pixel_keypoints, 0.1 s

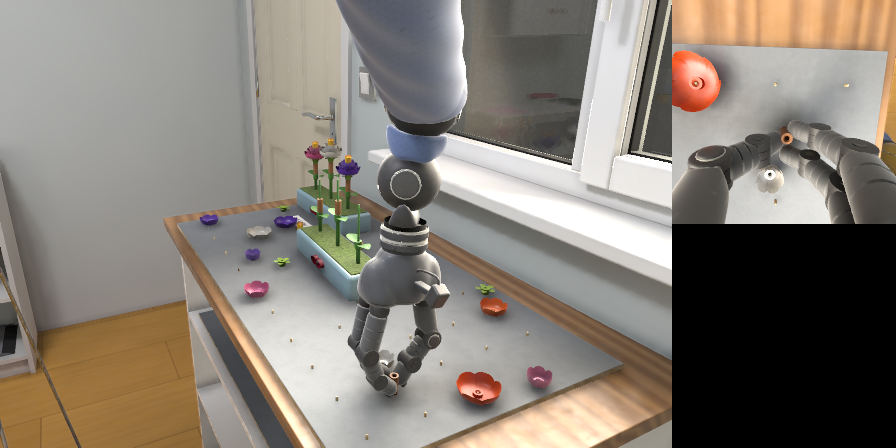R 76 199 707, -4 96 27, -91 7 -41, 0, tips 0 -12 176, 15 13 178, -15 6 176. Base. Camera 469, 0 -94 -35

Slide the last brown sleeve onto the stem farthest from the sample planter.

R562583496t500505498i500493498m500499500
